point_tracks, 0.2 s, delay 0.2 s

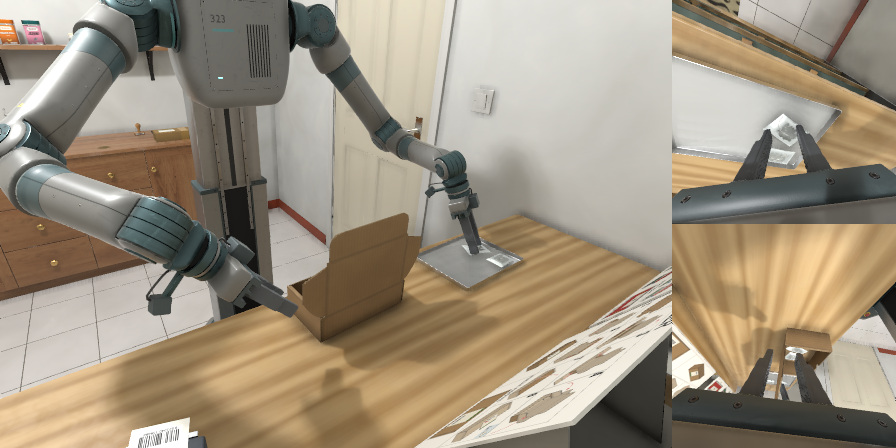R -96 137 649, 52 50 70, -60 -37 71, 40. L 421 66 1108, 37 90 23, 44 -39 81, 44. Base. Camera 567, 2 -89 -45
0: (232.7, 272.9, 0.565)
1: (289.6, 309.4, 0.628)
2: (272.8, 291.6, 0.670)
10: (463.0, 208.6, 1.080)
11: (475.7, 240.2, 1.134)
12: (472.8, 249.5, 1.082)
base: (0.000, 0.000, 0.000)

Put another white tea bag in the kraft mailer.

0: (232.7, 273.0, 0.565)
1: (289.6, 309.4, 0.628)
2: (272.8, 291.7, 0.670)
10: (462.9, 208.6, 1.080)
11: (475.5, 240.6, 1.132)
12: (472.9, 249.0, 1.085)
